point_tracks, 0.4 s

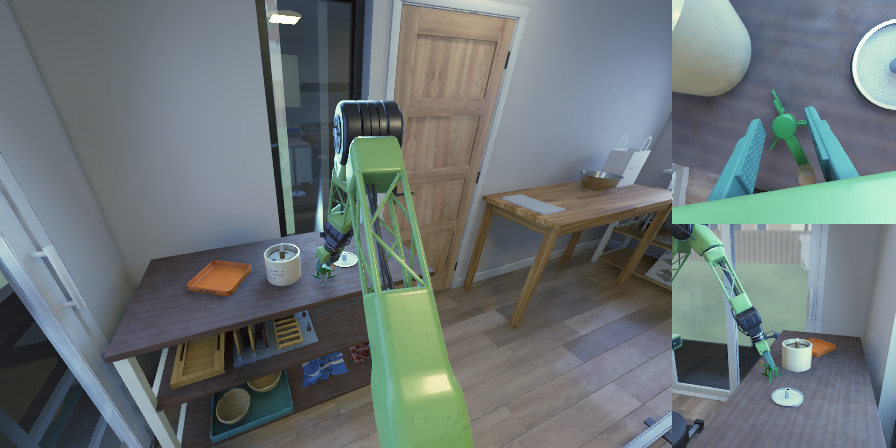R -57 185 1098, -30 68 67, 72 -31 62, 48. Camera 1578, 0 -90 -44
0: (329.5, 249.0, 1.017)
1: (315.6, 269.3, 1.077)
2: (327.5, 262.8, 1.119)

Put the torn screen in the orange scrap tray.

0: (323.2, 237.2, 0.996)
1: (309.3, 258.5, 1.056)
2: (321.7, 252.3, 1.098)
